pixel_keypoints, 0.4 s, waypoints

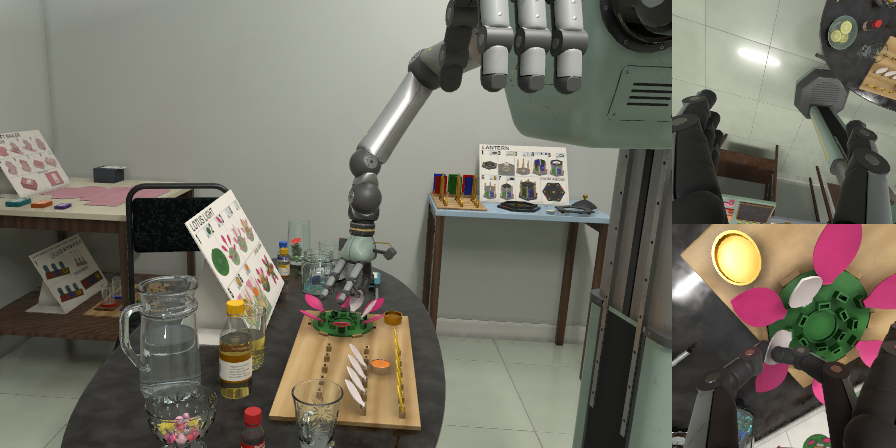R 48 170 1369, -8 99 11, -56 5 -83, 0, tips 0 -21 145, 23 101 130, 0 -5 135, -23 103 129. L 106 -110 413, -3 97 22, -13 -22 97, 126, tips 0 76 145, 23 -74 147, 0 -74 147, -23 -74 147. Base. Camera 530, 3 -97 -22

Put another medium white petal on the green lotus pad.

R524531500522605502516606497t500490500i500501499m500502502r500500500 L662081500614273500693262500 B500500500
